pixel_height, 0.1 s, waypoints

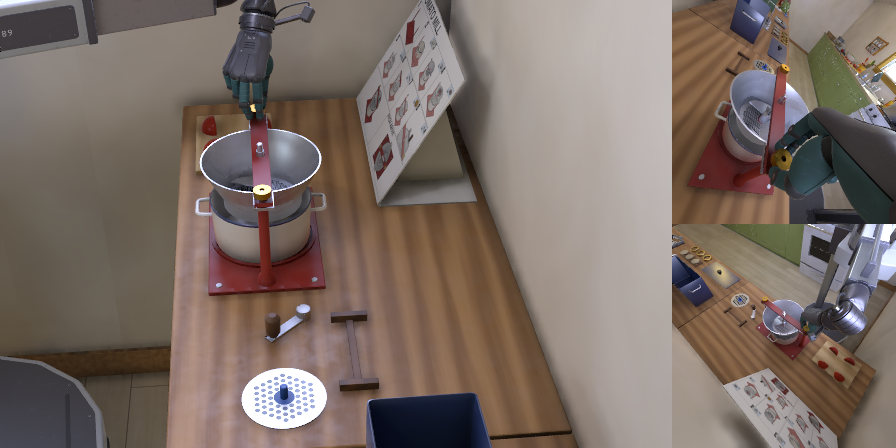R -144 941 1687, 1 100 1, -26 1 -97, 24, tips 15 28 122, 24 65 123, 5 69 123, -8 29 70, -16 29 60. Base. Camera 1142, 0 58 81, 100 0 0

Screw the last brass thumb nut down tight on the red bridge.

R257106201499446501514t500493500i500508500m500506500r499501503l499501505 B500501500
